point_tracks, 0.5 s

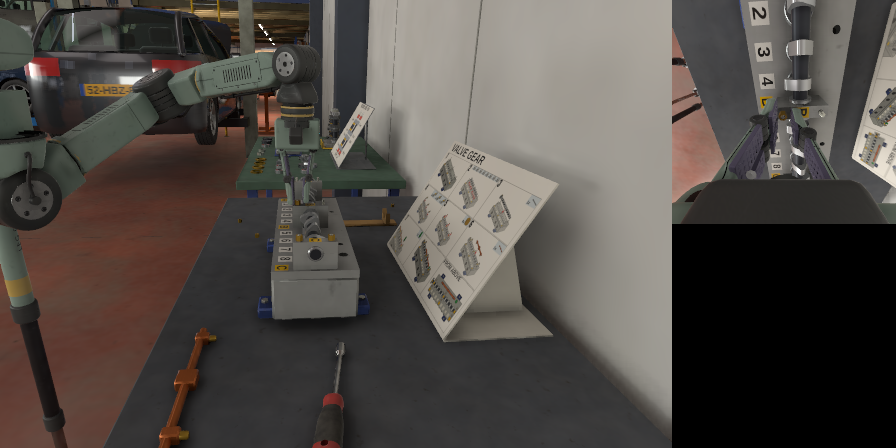R -76 -62 897, -2 94 33, 100 0 4, 16. Base. Camera 418, 2 -94 -33
0: (296.7, 132.5, 0.857)
1: (288.4, 192.4, 0.896)
2: (306.4, 192.6, 0.898)
base: (0.000, 0.000, 0.000)

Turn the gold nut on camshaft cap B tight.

0: (293.7, 132.5, 0.857)
1: (290.2, 194.8, 0.881)
2: (299.2, 190.5, 0.912)
